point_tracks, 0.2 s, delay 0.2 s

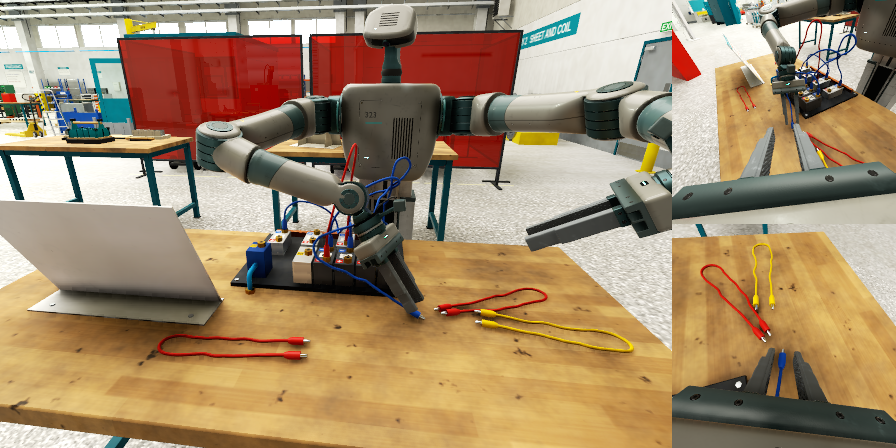R 166 166 760, 51 86 1, -50 31 -81, 34. L 325 21 577, -73 37 58, 48 -33 81, 34. Base. Camera 1327, 0 -93 -36
0: (383.8, 252.4, 0.759)
1: (416.5, 294.4, 0.782)
2: (408.2, 306.7, 0.738)
10: (623.4, 206.9, 0.507)
11: (535.1, 230.0, 0.599)
12: (534.6, 242.1, 0.554)
base: (0.000, 0.000, 0.000)

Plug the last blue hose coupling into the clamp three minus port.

0: (383.5, 261.4, 0.769)
1: (415.8, 302.4, 0.792)
2: (407.7, 315.1, 0.749)
10: (623.2, 206.7, 0.507)
11: (534.9, 229.8, 0.598)
12: (534.3, 242.0, 0.554)
